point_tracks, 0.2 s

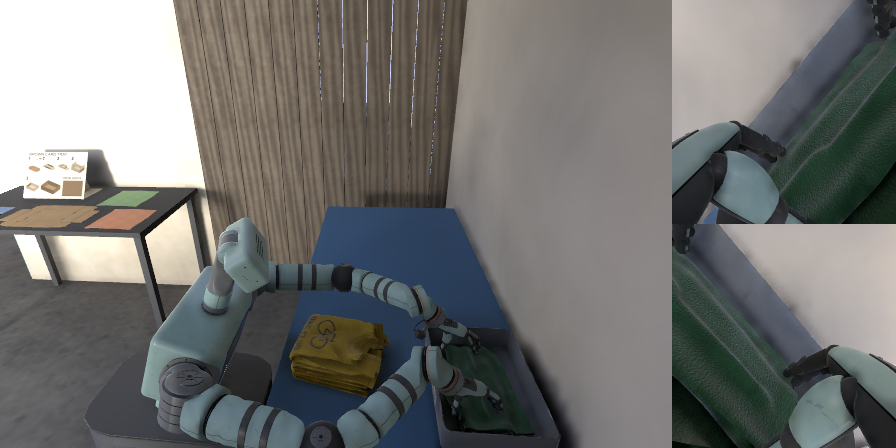R 335 446 926, 21 89 39, 98 -18 -11, 81, tips 12 -9 104, 18 88 105, 3 88 105. L 350 362 1095, 22 89 39, -96 13 23, 81, tips 13 9 104, 18 -84 106, 4 -88 105. Base. Camera 848, -2 -91 -42
0: (470.8, 371.3, 0.879)
1: (453.2, 411.0, 0.932)
2: (495.7, 405.6, 0.921)
3: (0.012, -0.009, 0.104)
4: (0.018, 0.088, 0.105)
5: (0.003, 0.088, 0.105)
10: (454.0, 316.6, 1.048)
11: (439.9, 351.2, 1.107)
12: (476.6, 349.3, 1.083)
13: (0.013, 0.009, 0.104)
14: (0.018, -0.084, 0.106)
15: (0.004, -0.088, 0.105)
base: (0.000, 0.000, 0.000)

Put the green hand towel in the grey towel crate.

0: (468.8, 371.0, 0.879)
1: (451.3, 410.7, 0.932)
2: (493.8, 405.3, 0.921)
3: (0.012, -0.010, 0.104)
4: (0.017, 0.087, 0.104)
5: (0.003, 0.088, 0.106)
10: (454.0, 316.5, 1.047)
11: (439.8, 351.2, 1.106)
12: (476.6, 349.3, 1.082)
13: (0.013, 0.009, 0.103)
14: (0.018, -0.088, 0.104)
